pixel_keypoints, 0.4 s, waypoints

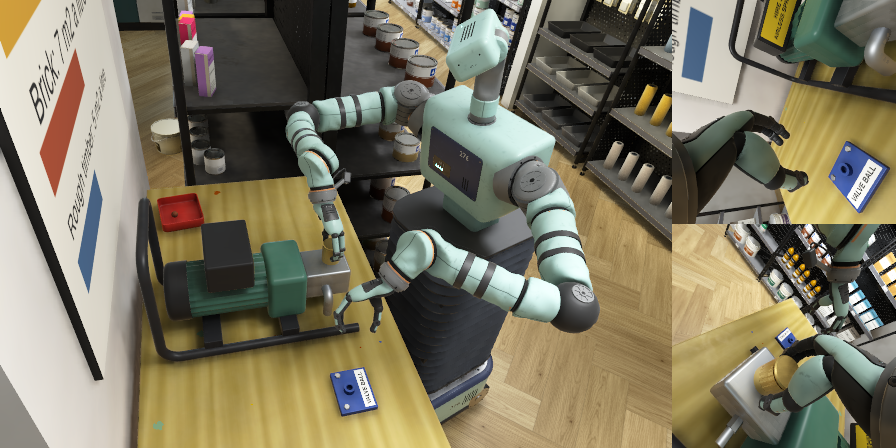R -12 55 1174, -11 74 66, 37 65 -67, 50, tips 13 8 105, 20 71 105, 6 71 105. L 44 206 1001, -11 95 29, 99 7 16, 49, tips 12 -8 104, 20 -70 105, 5 -70 105. Base. Camera 963, 7 -77 -63

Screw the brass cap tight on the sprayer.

R501474503482527486506540514t500503500i500496500m500500500 L529569500t500499500i500500500m500500500 B500499500
